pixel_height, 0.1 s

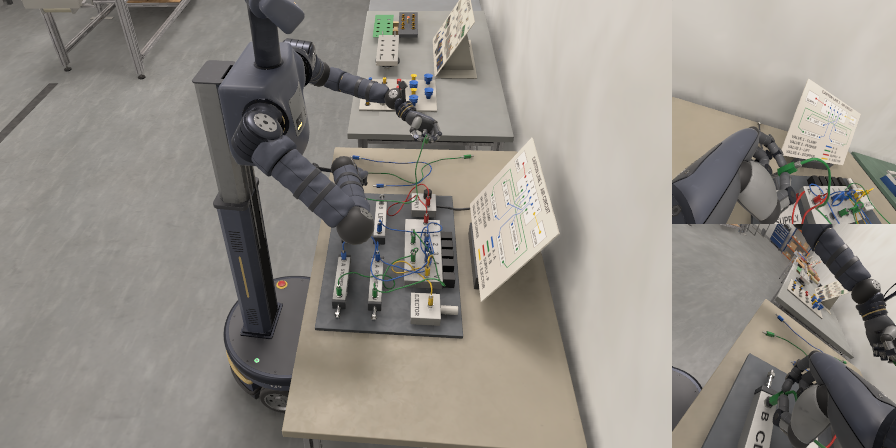R 3 1170 1478, 5 100 5, 26 -7 96, 0, tips 18 37 105, 18 57 108, 7 45 63, -10 42 56, -22 42 51. L 254 1048 1579, -8 35 -93, -100 -5 6, 2, tips 18 -34 106, 19 -58 108, 7 -45 62, -10 -42 56, -22 -41 51. Base. Camera 1250, -3 66 75, 100 4 0

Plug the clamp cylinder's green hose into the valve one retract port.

R351190091500500500500t501505498i501493496m500499501r500501499l501499501 L425142202500500500498t501493496i501508496m500500500r500500500l500500500 B500500500
